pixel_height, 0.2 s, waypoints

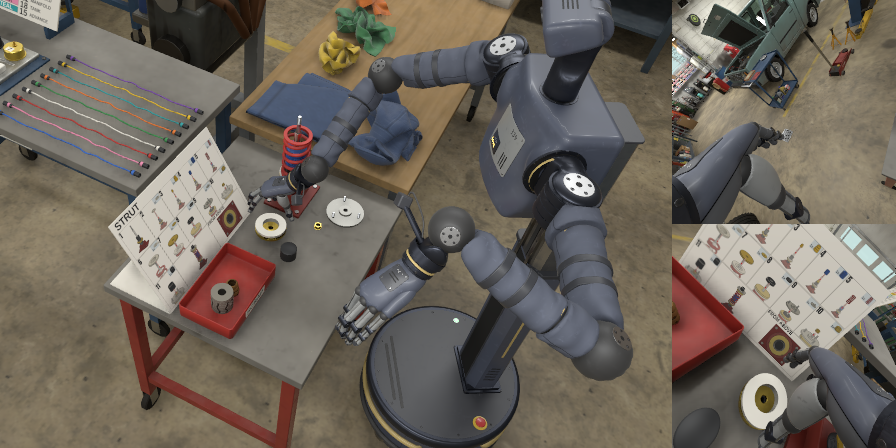R -21 1425 1249, -1 100 -2, -97 -1 24, 96, tips 15 -12 123, 24 106 124, 6 106 126, -10 40 66, -22 39 59. L 171 961 626, 0 100 0, 87 0 50, 96, tips 15 12 123, 21 -106 124, 4 -106 125, -13 -107 122, -28 -104 102. Base. Camera 1512, 9 76 65, 99 -11 0

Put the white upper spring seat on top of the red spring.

R270216067501497499500t500499500m500500500r500500500l500500500 L370314552 B500500500
